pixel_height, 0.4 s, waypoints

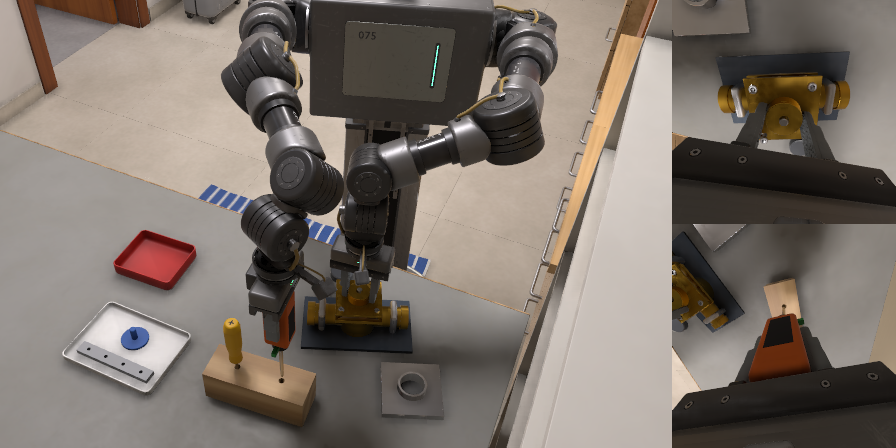R -62 859 679, 0 100 0, -31 0 -95, 42. L 79 990 859, 0 100 0, -96 0 29, 43. Base. Camera 1094, 2 69 73, 100 -3 0

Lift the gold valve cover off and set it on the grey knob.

R278320236500500500486 L359270154500500500488 B500500500
